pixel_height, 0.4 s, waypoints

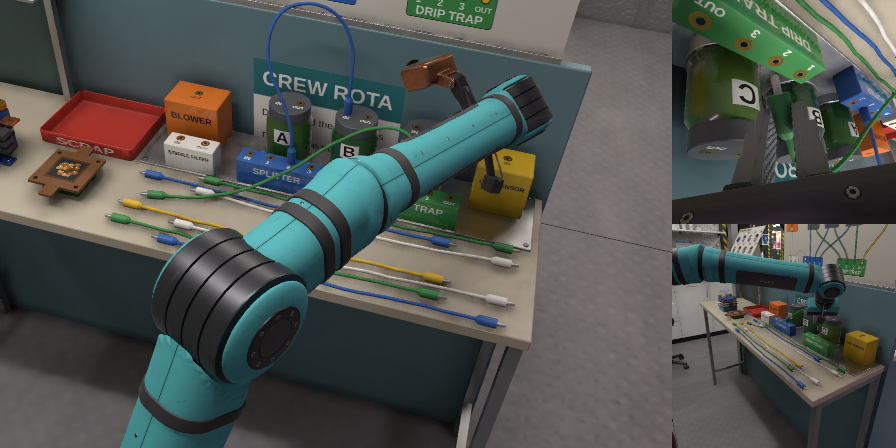R 206 715 970, -41 78 47, -75 0 -66, 14. Camera 860, 5 67 74, 100 -7 0

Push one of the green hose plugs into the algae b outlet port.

R396125182537547520486
